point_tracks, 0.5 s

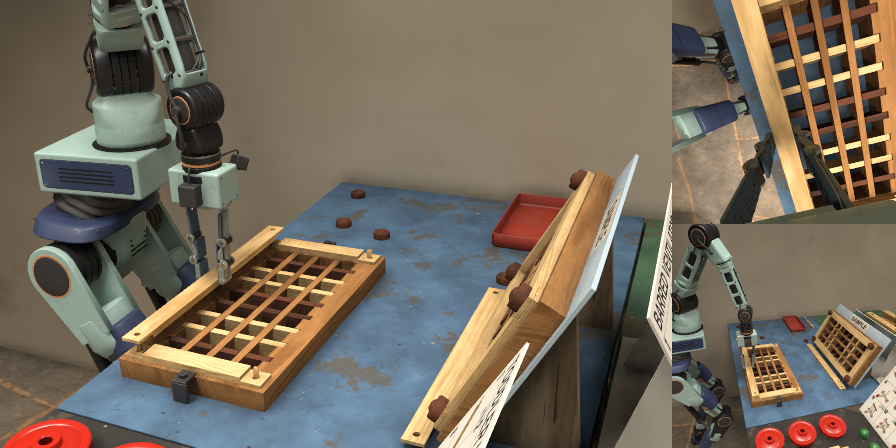R -207 75 1350, 4 92 38, 91 13 -39, 31. Base. Camera 658, -3 -92 -38
0: (204.9, 201.1, 1.304)
1: (199.1, 265.3, 1.360)
2: (224.9, 269.9, 1.340)
base: (0.000, 0.000, 0.000)

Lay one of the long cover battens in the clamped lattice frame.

0: (205.8, 205.7, 1.307)
1: (207.7, 271.0, 1.357)
2: (217.8, 272.8, 1.349)
